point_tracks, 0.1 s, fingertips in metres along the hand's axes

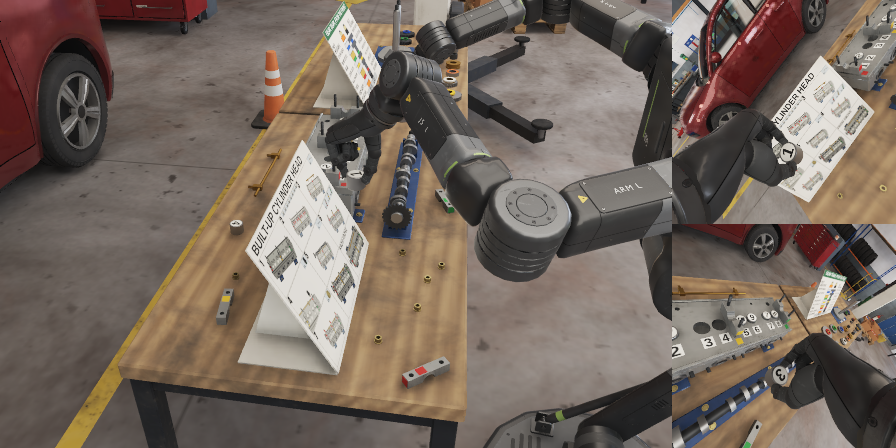R 168 -286 1556, 1 84 55, -38 -50 78, 15, tips 15 26 124, 16 68 125, 6 45 63, -10 43 56, -22 41 51. L 32 -89 1085, 1 84 55, 84 29 -46, 16, tips 14 -24 124, 15 -66 126, 6 -45 63, -10 -43 56, -22 -41 51. Base. Camera 860, -1 -84 -55
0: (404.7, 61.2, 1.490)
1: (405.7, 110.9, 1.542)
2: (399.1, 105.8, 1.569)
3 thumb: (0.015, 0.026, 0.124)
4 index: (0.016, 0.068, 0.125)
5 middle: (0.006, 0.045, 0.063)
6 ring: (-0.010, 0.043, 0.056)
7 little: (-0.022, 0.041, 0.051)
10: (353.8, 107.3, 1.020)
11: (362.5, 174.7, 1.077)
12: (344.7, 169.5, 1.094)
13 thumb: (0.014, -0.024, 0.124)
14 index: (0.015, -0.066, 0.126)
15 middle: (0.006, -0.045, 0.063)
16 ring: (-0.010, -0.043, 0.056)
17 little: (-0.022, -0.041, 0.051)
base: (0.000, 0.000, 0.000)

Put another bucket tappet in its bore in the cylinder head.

0: (404.5, 61.2, 1.490)
1: (404.0, 109.8, 1.548)
2: (400.3, 106.9, 1.564)
3 thumb: (0.017, 0.043, 0.120)
4 index: (0.017, 0.052, 0.120)
6 ring: (-0.011, 0.042, 0.056)
7 little: (-0.021, 0.041, 0.052)
10: (353.4, 107.3, 1.020)
11: (358.4, 173.6, 1.081)
12: (348.1, 170.5, 1.090)
13 thumb: (0.016, -0.043, 0.120)
14 index: (0.018, -0.048, 0.120)
16 ring: (-0.011, -0.044, 0.055)
17 little: (-0.021, -0.041, 0.051)
base: (0.052, -0.032, 0.017)
